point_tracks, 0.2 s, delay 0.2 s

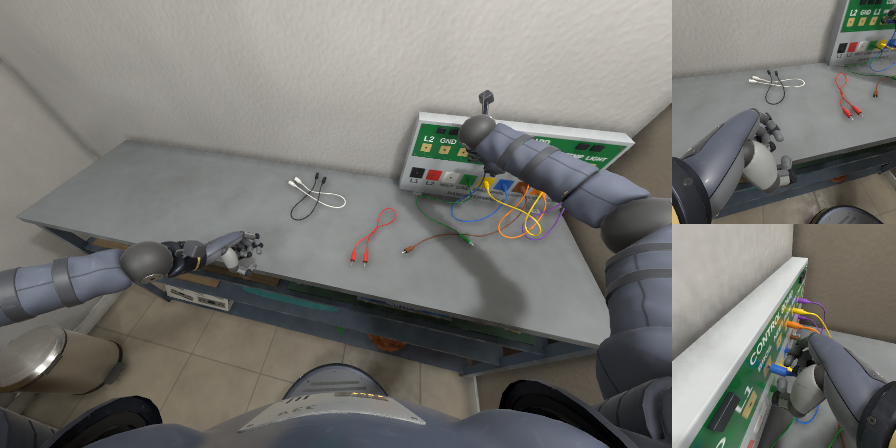R 441 -185 682, 12 7 99, 98 17 -13, 10, tips 17 30 106, 18 65 108, 6 44 75, -10 41 65, -22 39 59. L -194 93 570, 57 57 59, -14 78 -61, 13, tips 17 -27 107, 17 -67 107, 7 -44 74, -10 -40 66, -22 -39 60. Base. Head -2 52. Camera 595, 0 -62 -79
0: (506.3, 145.1, 0.563)
1: (476.1, 160.8, 0.684)
2: (486.5, 162.2, 0.680)
3: (0.017, 0.030, 0.106)
4: (0.018, 0.065, 0.108)
5: (0.006, 0.044, 0.075)
6: (-0.010, 0.041, 0.065)
7: (-0.022, 0.039, 0.059)
10: (216.1, 234.1, 0.499)
11: (255.7, 265.8, 0.560)
12: (260.3, 254.3, 0.580)
13: (0.017, -0.027, 0.107)
14: (0.017, -0.067, 0.107)
15: (0.007, -0.044, 0.074)
16: (-0.010, -0.040, 0.066)
17: (-0.022, -0.039, 0.060)
base: (0.000, 0.000, 0.000)
head: (-0.033, 0.903)

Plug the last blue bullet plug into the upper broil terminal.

0: (506.7, 149.5, 0.559)
1: (476.2, 164.2, 0.680)
2: (486.9, 165.6, 0.676)
6: (-0.010, 0.040, 0.066)
7: (-0.022, 0.040, 0.059)
10: (216.1, 234.0, 0.499)
11: (255.6, 265.7, 0.560)
12: (260.3, 254.1, 0.580)
14: (0.018, -0.067, 0.107)
17: (-0.021, -0.039, 0.059)
